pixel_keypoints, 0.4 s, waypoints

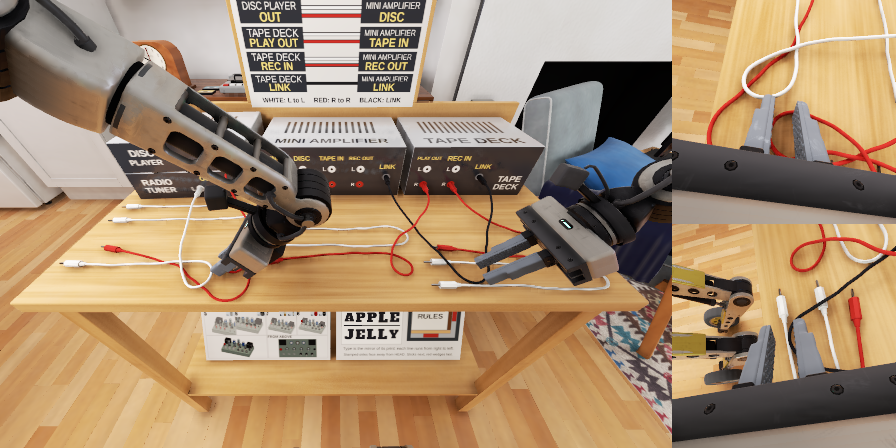R 233 68 377, -74 51 44, -1 -66 76, 20. L -193 65 423, -74 47 48, 7 -65 76, 20. Base. Head -1 41. Camera 344, 0 -75 -66

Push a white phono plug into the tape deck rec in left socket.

R743506500 L442482464399525463390551460 B500500500 E501499
